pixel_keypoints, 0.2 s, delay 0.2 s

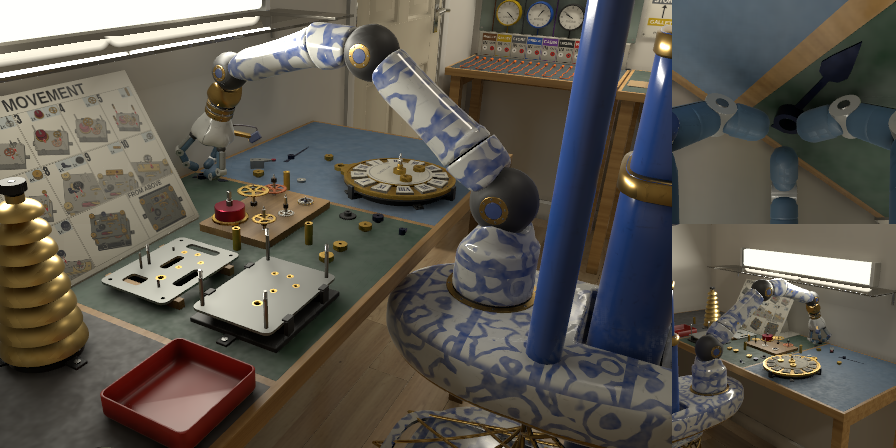R -298 -116 1387, -34 76 55, -30 46 -83, 20, tips 0 -19 131, 15 9 130, -15 9 130. Base. Camera 1269, 2 -91 -41

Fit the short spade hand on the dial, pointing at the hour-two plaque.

R374353505372420504362432499t500499502i502501502m498501502 B500500500
